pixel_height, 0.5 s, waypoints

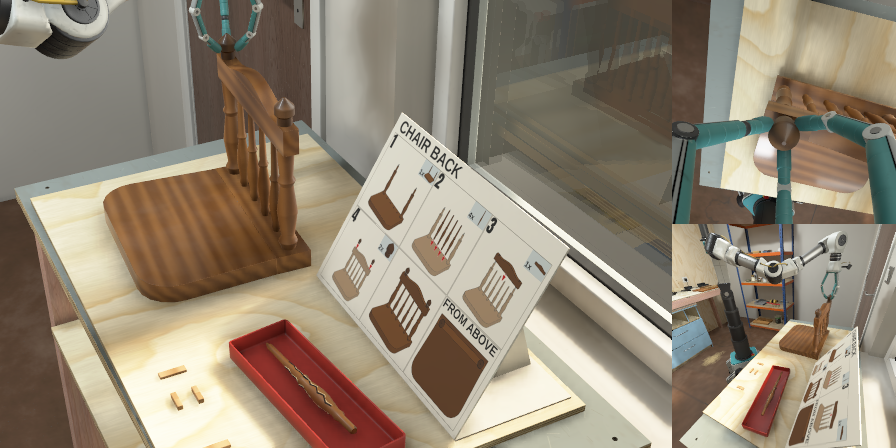R -186 721 1700, 0 100 0, 16 0 -99, 25, tips 0 -19 198, 16 10 198, -17 10 199. Base. Camera 1018, 0 54 84, 100 0 0

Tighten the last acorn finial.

R227042296500421500506t500497500i503502500m497501500 B500500500
